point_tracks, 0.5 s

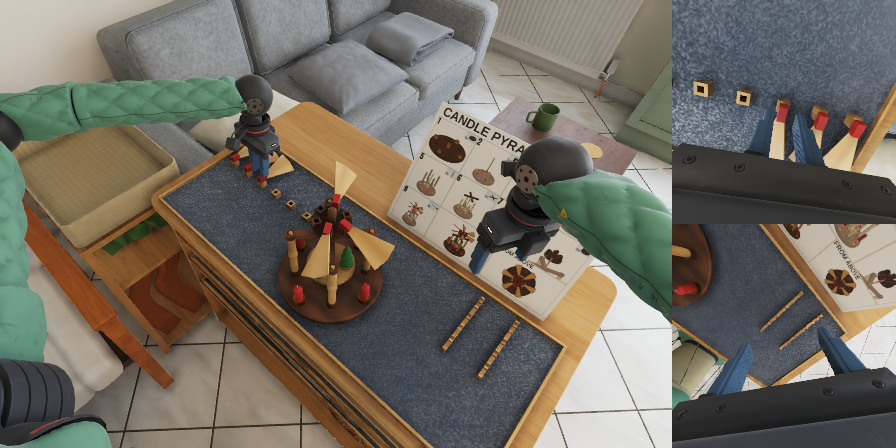R 275 59 692, -1 61 79, 95 -23 19, 80. L -194 -141 1044, -6 65 75, -74 -54 40, 24. Camera 1566, 2 -61 -79
0: (525.5, 213.5, 0.597)
1: (471.9, 265.6, 0.682)
2: (523.9, 251.1, 0.701)
10: (255.1, 128.7, 0.954)
11: (253.4, 163.5, 1.053)
12: (264.8, 171.8, 1.035)

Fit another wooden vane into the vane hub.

0: (525.6, 213.5, 0.597)
1: (472.0, 265.6, 0.682)
2: (523.9, 251.1, 0.701)
10: (256.6, 133.2, 0.964)
11: (254.8, 167.3, 1.063)
12: (266.1, 175.5, 1.045)
